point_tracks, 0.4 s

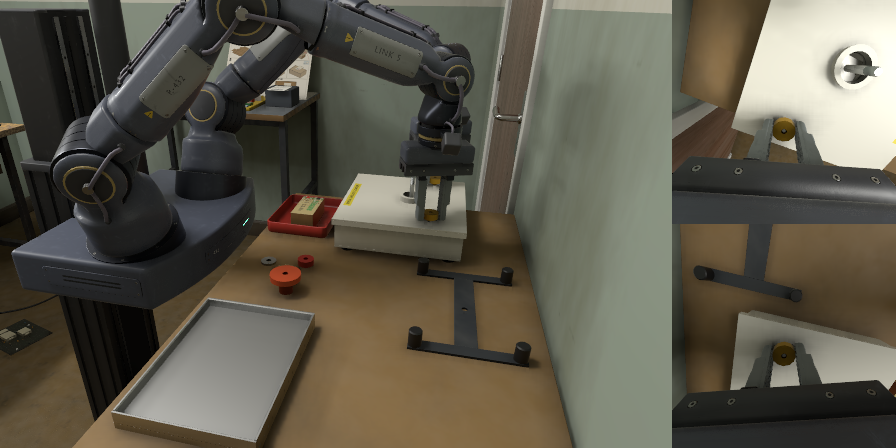R 162 -20 801, -1 91 42, -100 3 -8, 27. L 204 -96 963, -1 91 43, -100 3 -8, 27. Base. Camera 1254, 1 -90 -43
0: (436.8, 142.7, 0.750)
1: (442.9, 211.0, 0.803)
2: (416.3, 211.7, 0.799)
10: (440.4, 117.7, 0.912)
11: (423.1, 176.3, 0.961)
12: (445.3, 175.9, 0.965)
base: (0.000, 0.000, 0.000)

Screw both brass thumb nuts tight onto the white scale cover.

0: (436.8, 143.0, 0.750)
1: (434.3, 213.3, 0.795)
2: (424.7, 209.8, 0.808)
10: (440.2, 118.1, 0.913)
11: (429.9, 175.2, 0.970)
12: (438.1, 177.7, 0.957)
